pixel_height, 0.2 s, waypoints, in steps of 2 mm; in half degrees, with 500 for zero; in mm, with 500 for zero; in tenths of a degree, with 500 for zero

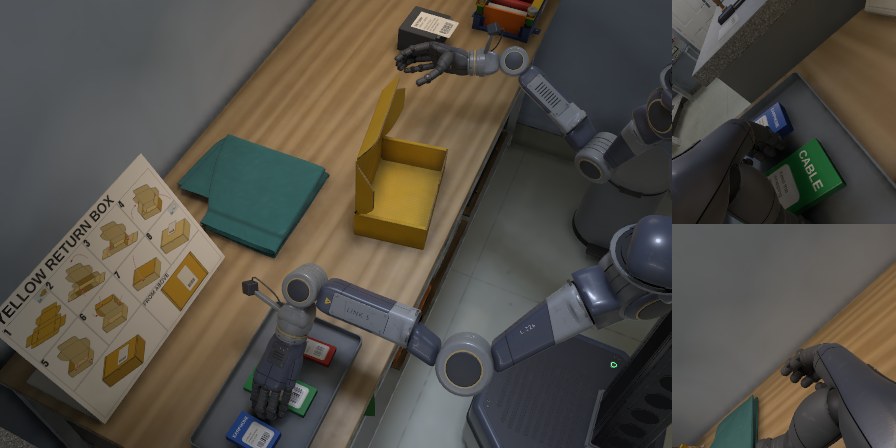R 164 1017 1233, -87 18 -47, -47 0 88, 75, tips 15 2 125, 21 92 126, 4 91 125, -12 92 122, -27 90 109. L -131 1189 522, -1 100 -3, 45 3 89, 84, tips 15 3 125, 21 -96 126, 4 -95 125, -13 -96 122, -27 -90 109. Base. Camera 2008, -1 79 61, 100 1 0

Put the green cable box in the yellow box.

R410069496500500500501t500500500i500500500m500499500r500500500l499503499 L273387409500500500495t500498500i500501500m500505500r500505500l500503500 B500500500
